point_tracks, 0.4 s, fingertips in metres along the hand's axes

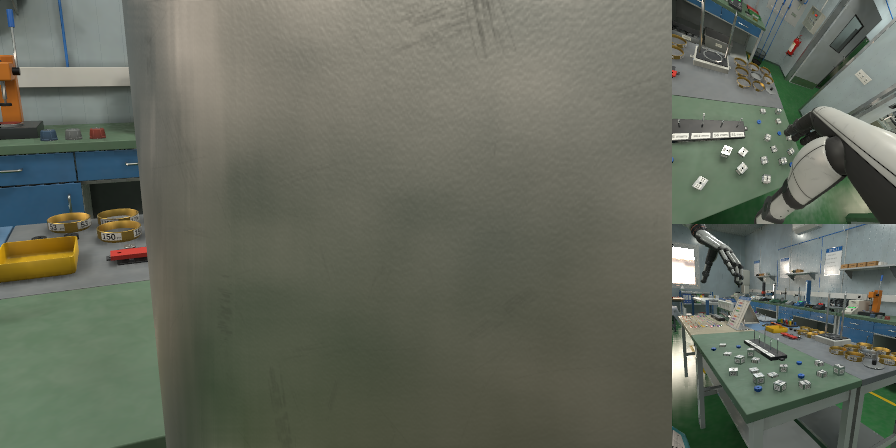R 127 -162 741, 0 96 29, 32 -27 91, 136, tips 21 -15 175, 30 148 177, 6 149 178, -18 150 173, -40 147 146. Base. Camera 1219, 1 -96 -29
0: (436.0, 3.5, 0.707)
1: (420.3, 105.4, 0.670)
2: (439.6, 96.6, 0.812)
3 thumb: (0.021, -0.015, 0.175)
4 index: (0.030, 0.148, 0.177)
5 middle: (0.006, 0.149, 0.178)
6 ring: (-0.018, 0.150, 0.173)
7 little: (-0.040, 0.147, 0.146)
base: (0.000, 0.000, 0.000)

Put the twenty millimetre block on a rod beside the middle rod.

0: (437.5, 3.6, 0.706)
1: (421.8, 105.4, 0.670)
2: (440.8, 96.7, 0.812)
base: (0.036, -0.053, 0.135)
